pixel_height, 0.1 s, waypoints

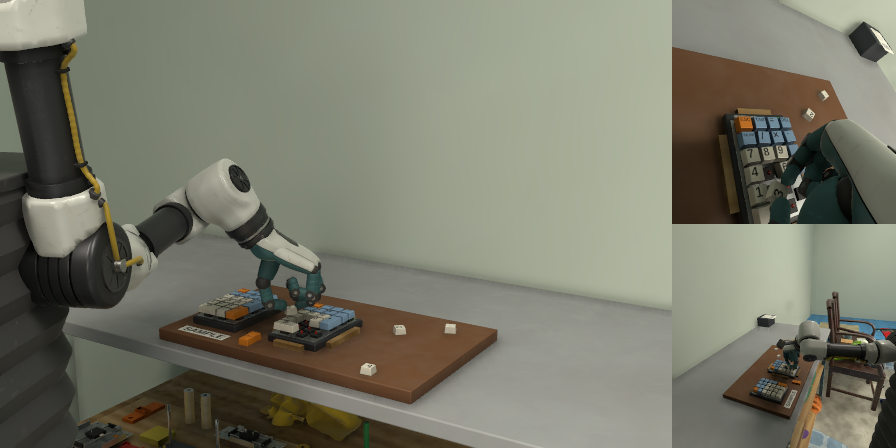R -67 423 1247, -1 100 1, 96 0 28, 4, tips 18 31 106, 18 58 108, 6 43 73, -10 40 64, -22 40 58. Base. Camera 485, 0 22 97, 100 1 0

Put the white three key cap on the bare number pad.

R303315060499573500499t500500500i500499500m500500500r500500500l500500500 B500500500
